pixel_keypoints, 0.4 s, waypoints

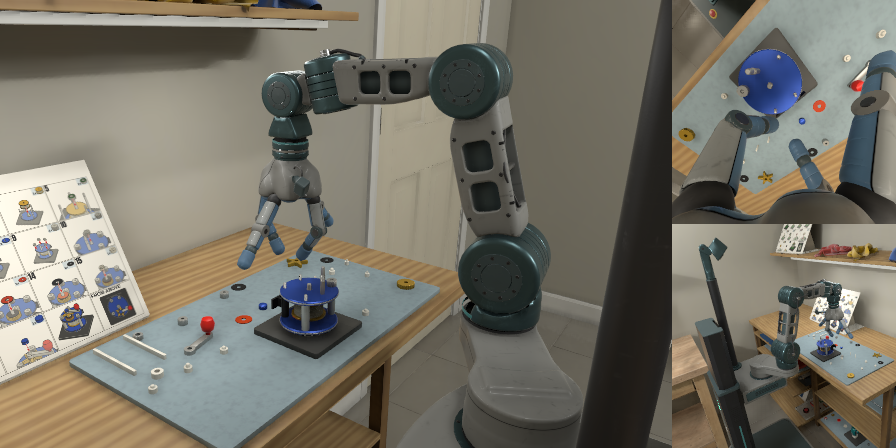R -79 41 1014, -3 95 32, -86 -18 47, 27, tips 0 -23 158, 124 0 138, 0 23 158, -124 0 138. Base. Camera 507, 2 -95 -32

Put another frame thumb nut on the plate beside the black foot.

R385470579400565582375559572t500500500i500500500m500500500r499500500 B500500500
